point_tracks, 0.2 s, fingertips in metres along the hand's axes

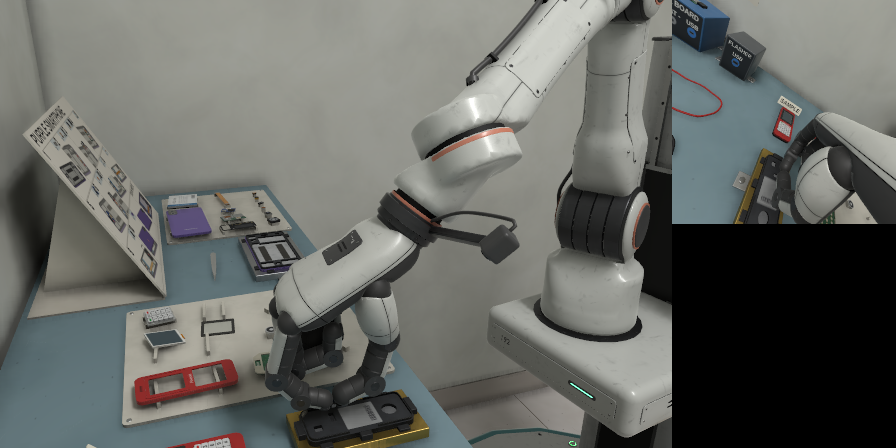R -4 184 579, 1 94 35, -98 7 -18, 0, tips 25 57 155, 27 77 157, 9 63 92, -15 60 82, -31 59 74. Base. Camera 394, -1 -94 -34
0: (330.1, 298.3, 0.538)
1: (340.8, 402.3, 0.581)
2: (321.5, 404.8, 0.578)
3 thumb: (0.025, 0.057, 0.155)
4 index: (0.027, 0.077, 0.157)
5 middle: (0.009, 0.063, 0.092)
6 ring: (-0.015, 0.060, 0.082)
7 little: (-0.031, 0.059, 0.074)
base: (0.000, 0.000, 0.000)

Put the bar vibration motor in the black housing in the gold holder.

0: (331.9, 309.5, 0.536)
1: (342.5, 413.7, 0.578)
2: (323.1, 416.1, 0.575)
3 thumb: (0.025, 0.060, 0.153)
4 index: (0.027, 0.073, 0.155)
5 middle: (0.009, 0.064, 0.092)
6 ring: (-0.015, 0.061, 0.081)
7 little: (-0.030, 0.058, 0.075)
